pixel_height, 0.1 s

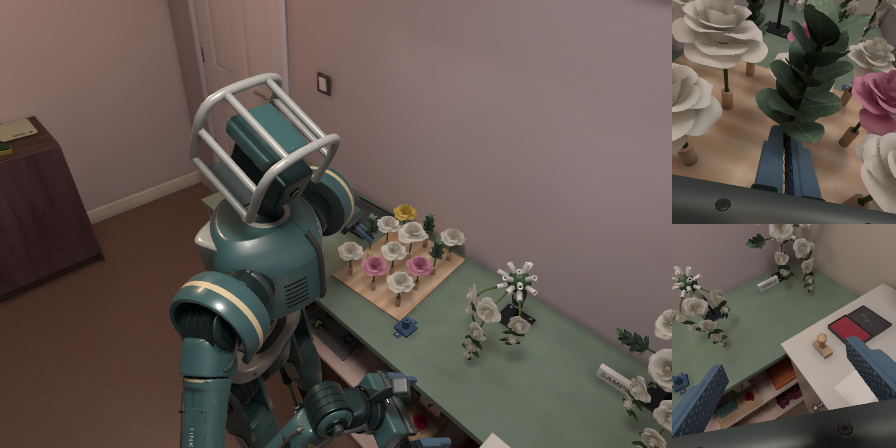R 170 734 418, 81 51 28, 33 0 -94, 110. L 145 1033 1248, 73 43 -53, -59 0 -81, 4. Base. Camera 1147, 1 61 79, 100 -2 0

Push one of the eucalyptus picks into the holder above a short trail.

R424410412 L373227163494499497496
